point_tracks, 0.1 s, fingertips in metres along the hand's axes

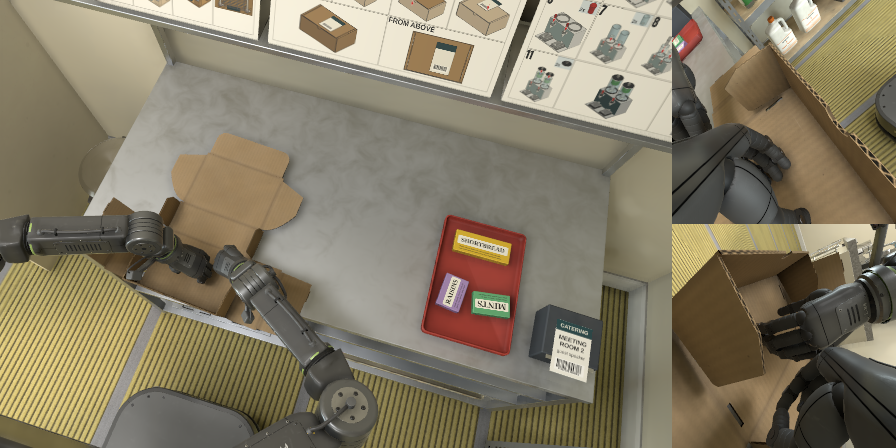R -223 91 1106, 14 -5 99, -94 -32 12, 0, tips 15 31 90, 16 41 91, 5 37 57, -8 34 51, -18 34 46. L -341 116 1121, -30 30 90, -92 -35 -19, 38, tips 13 -15 104, 18 -68 106, 3 -63 105, -10 -64 102, -23 -65 92. Base. Camera 1829, 2 -39 -92
0: (217.3, 270.7, 0.988)
1: (241.3, 264.4, 1.105)
2: (233.2, 261.5, 1.108)
3 thumb: (0.015, 0.031, 0.090)
4 index: (0.016, 0.041, 0.091)
5 middle: (0.005, 0.037, 0.057)
6 ring: (-0.008, 0.034, 0.051)
7 little: (-0.018, 0.034, 0.046)
10: (188.9, 261.5, 1.013)
11: (175.1, 269.2, 1.116)
12: (199.5, 277.5, 1.127)
13 thumb: (0.013, -0.015, 0.104)
14 index: (0.018, -0.068, 0.106)
15 middle: (0.003, -0.063, 0.105)
16 ring: (-0.010, -0.064, 0.102)
17 little: (-0.023, -0.065, 0.092)
base: (0.000, 0.000, 0.000)

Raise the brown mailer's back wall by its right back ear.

0: (217.5, 270.6, 0.988)
1: (241.5, 264.3, 1.106)
2: (233.3, 261.4, 1.108)
3 thumb: (0.015, 0.034, 0.089)
4 index: (0.016, 0.040, 0.090)
5 middle: (0.005, 0.037, 0.058)
6 ring: (-0.008, 0.035, 0.051)
7 little: (-0.018, 0.034, 0.047)
10: (189.6, 262.2, 1.015)
11: (174.5, 269.2, 1.118)
12: (200.7, 278.2, 1.130)
14 index: (0.019, -0.077, 0.106)
17 little: (-0.023, -0.066, 0.092)
